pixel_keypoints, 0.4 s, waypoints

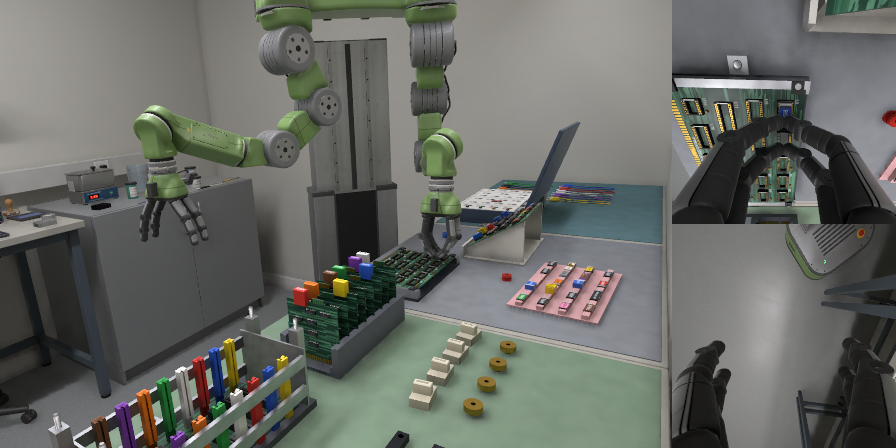R -382 28 1105, 6 96 26, 92 4 -39, 126, tips 18 -74 147, 18 74 147, -18 74 147, -18 -74 147. L 254 68 1152, 0 99 14, 83 8 -55, 0, tips 18 6 146, 18 -6 146, -18 -6 147, -18 6 147. Base. Camera 425, -6 -96 -26

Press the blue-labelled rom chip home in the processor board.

R330441499315514499363518500m500500500 L620453475626528473610525479t500512500i500489500m500489499r500513499 B500500500
